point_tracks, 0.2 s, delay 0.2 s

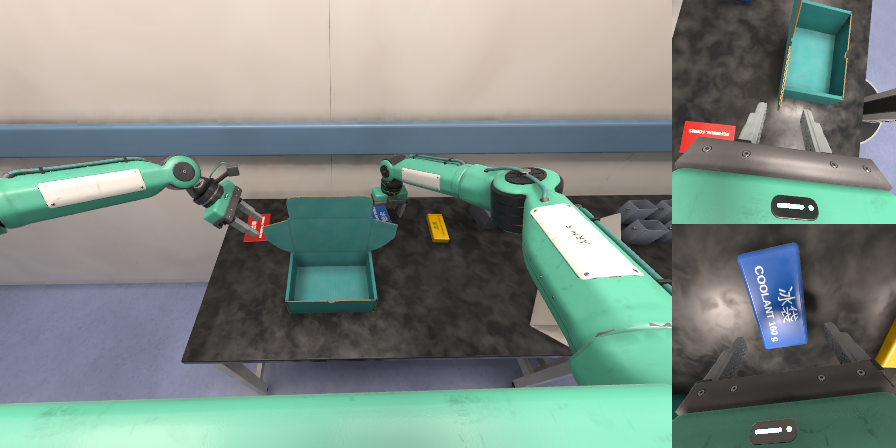R 179 -33 916, -1 67 75, 99 -11 11, 103. L -217 1 665, 58 53 62, 3 75 -66, 45. Base. Head -1 49. Camera 728, 0 -66 -75
0: (389.3, 188.8, 0.826)
1: (367.4, 215.8, 0.909)
2: (399.9, 212.2, 0.923)
10: (214.0, 196.6, 0.590)
11: (251.3, 232.9, 0.644)
12: (255.9, 214.4, 0.687)
base: (0.000, 0.000, 0.000)
head: (-0.026, 0.851)

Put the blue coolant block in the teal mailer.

0: (388.0, 193.4, 0.844)
1: (366.5, 219.5, 0.926)
2: (398.5, 215.9, 0.940)
10: (214.0, 196.7, 0.591)
11: (251.2, 232.9, 0.644)
12: (255.9, 214.4, 0.687)
